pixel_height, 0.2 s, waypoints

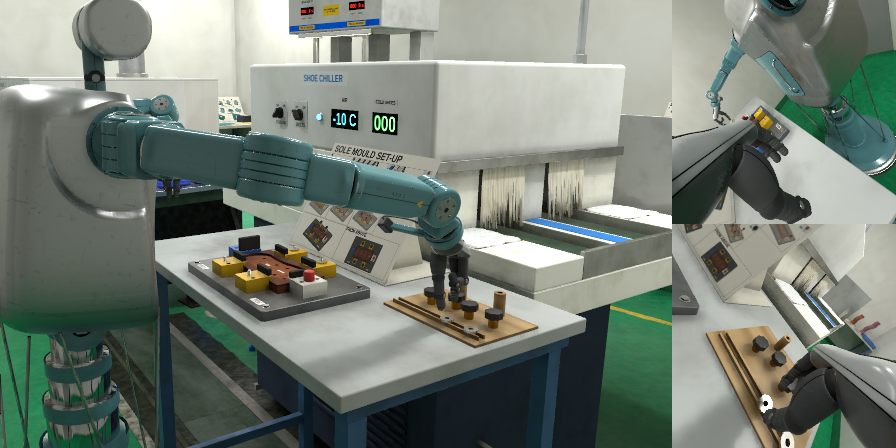R 203 386 1081, 0 100 0, 59 0 80, 20, tips 15 23 125, 15 72 126, 7 43 74. L -432 289 1634, 0 100 0, -40 0 92, 64, tips 15 -7 124, 21 -87 126, 4 -86 125. Base. Camera 442, 0 23 97, 100 -1 0

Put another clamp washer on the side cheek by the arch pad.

R447300051t500500500i499499499m500500500 L168188153500500500501t500500500i500500500m500500500 B500500500
